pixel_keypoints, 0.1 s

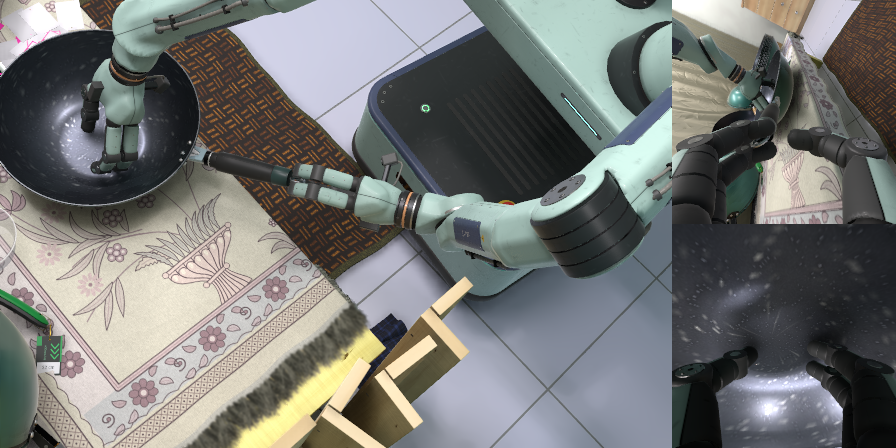R -409 -138 1367, -46 56 69, 46 82 -36, 64, tips 0 -46 176, 15 40 176, -15 41 178. L -65 -67 1309, -94 -24 24, 22 13 97, 13, tips 0 16 159, 15 -20 162, -15 -20 162. Camera 1263, 15 -41 -90

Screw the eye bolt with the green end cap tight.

R285318513260361512276414513t500504500i500500501m500499500 L522474499454457497453441504t500500500i500507499m500501502
